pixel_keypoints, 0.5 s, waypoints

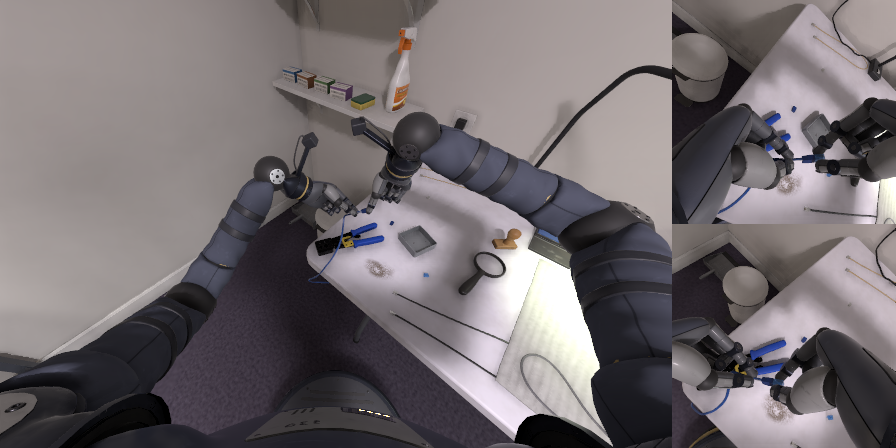R 88 -42 556, -35 77 54, 38 -41 83, 0, tips 16 37 125, 16 56 126, 7 45 63, -11 43 56, -22 42 51. L 46 -34 578, 80 59 7, -15 32 -94, 0, tips 13 -42 123, 17 -53 125, 6 -45 63, -10 -42 56, -22 -42 51. Base. Head 2 50. Camera 1324, 0 -65 -76

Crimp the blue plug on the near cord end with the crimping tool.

R558408500533477495535471506t500495500i500504499m500500500r501499500l500500500 L479437500t505482493i504518492m500500500r500501501l501500500 B500500499 E498501
